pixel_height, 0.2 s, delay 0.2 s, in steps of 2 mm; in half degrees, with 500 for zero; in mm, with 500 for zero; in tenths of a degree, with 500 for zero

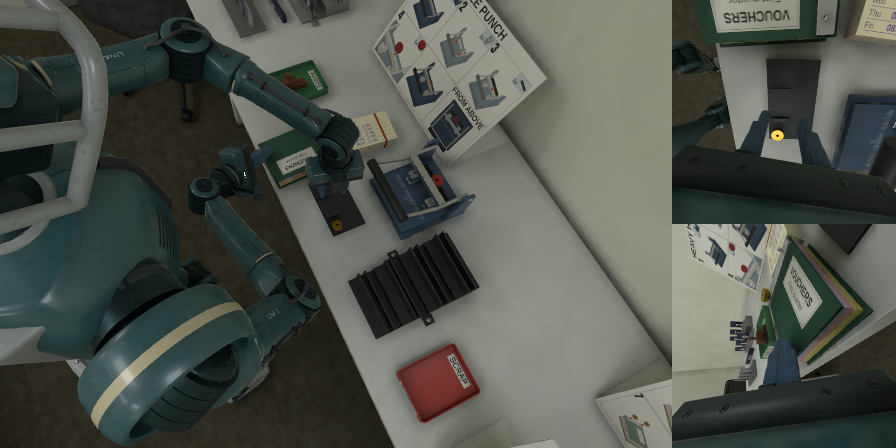R -116 889 542, 54 37 76, 15 84 -52, 0. L 39 863 433, -1 100 1, 97 0 22, 38. Base. Camera 1745, 5 93 38, 100 -5 0

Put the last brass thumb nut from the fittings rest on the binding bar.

R266152426498500500501 L337212439500455499500 B500500500
